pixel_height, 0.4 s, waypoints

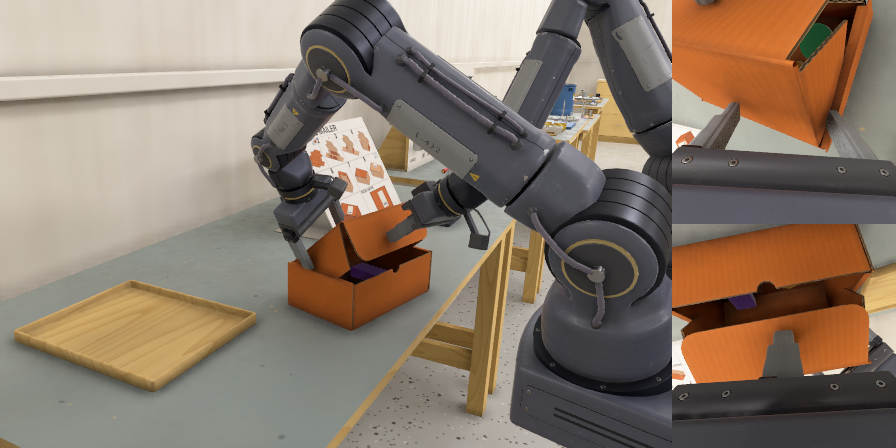R 112 312 974, -62 64 46, -66 -10 -75, 0. L -13 339 994, 33 87 37, -57 50 -65, 94. Base. Camera 462, 1 29 96, 100 -2 0

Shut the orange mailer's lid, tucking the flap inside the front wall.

R390245126500500500501 L325247113489500510501 B500500500
